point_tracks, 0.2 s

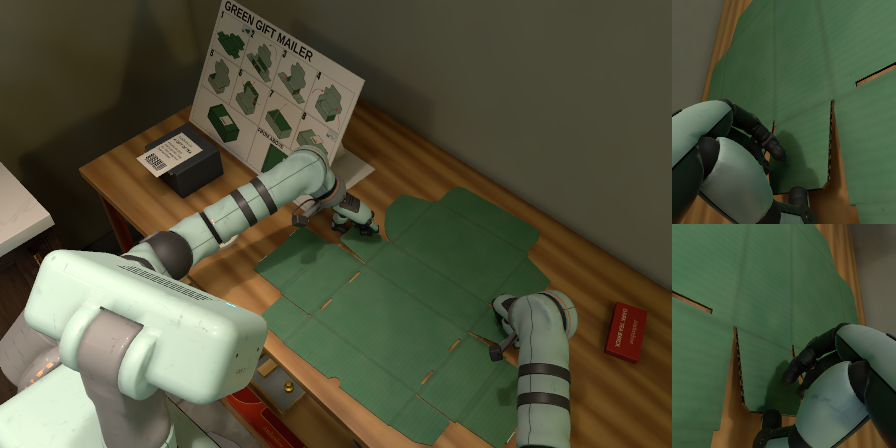R 298 189 1176, 18 65 74, -26 -69 67, 14, tips 13 19 92, 15 55 91, 5 37 63. L 36 18 1330, -2 51 86, -99 -13 5, 16, tips 13 -18 93, 14 -56 92, 5 -37 62. Base. Camera 1865, -1 -65 -76
0: (506.0, 291.7, 1.088)
1: (510.0, 338.9, 1.165)
2: (501.5, 323.3, 1.188)
3: (0.013, 0.019, 0.092)
4: (0.015, 0.055, 0.091)
5: (0.005, 0.037, 0.063)
10: (356.5, 199.2, 1.227)
11: (344.5, 231.1, 1.331)
12: (362.4, 233.5, 1.329)
13: (0.013, -0.018, 0.093)
14: (0.014, -0.056, 0.092)
15: (0.005, -0.037, 0.062)
base: (0.000, 0.000, 0.000)

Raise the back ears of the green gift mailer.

0: (494.0, 275.8, 1.084)
1: (502.0, 323.2, 1.160)
2: (497.0, 314.6, 1.174)
3: (0.018, 0.026, 0.088)
4: (0.015, 0.056, 0.091)
5: (0.005, 0.037, 0.062)
10: (368.4, 198.8, 1.200)
11: (355.5, 228.7, 1.306)
12: (365.8, 230.5, 1.306)
13: (0.018, -0.026, 0.088)
